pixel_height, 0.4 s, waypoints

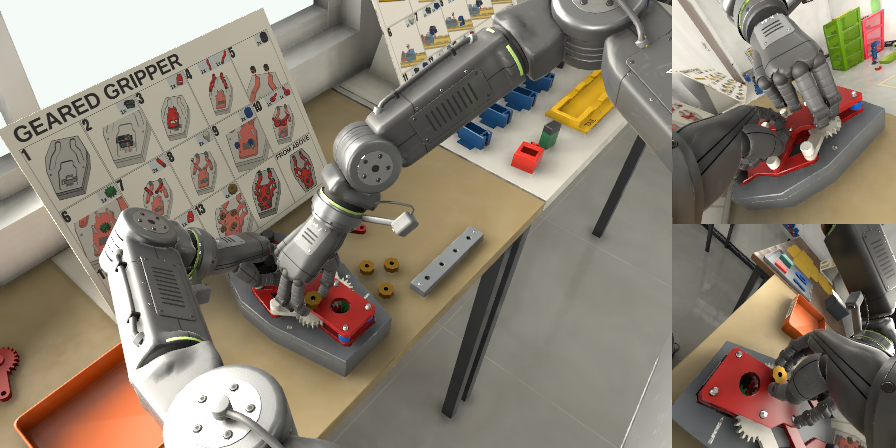R -22 626 469, 1 100 2, -76 2 -64, 22, tips 13 22 104, 21 57 105, 6 57 105, -8 36 47, -18 35 43. L -77 648 500, 36 93 -5, -68 22 -70, 0, tips 27 -65 79, 24 -92 102, 4 -33 53, -8 -32 49, -19 -32 46. Base. Camera 701, 1 72 69, 100 -1 0

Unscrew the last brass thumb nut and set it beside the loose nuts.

R311296077499535502498t501501500i500500500m500501500r500499501l500500500 L271290050499500501500t500500500i499506502m500500500r500500500l500500501 B500500500
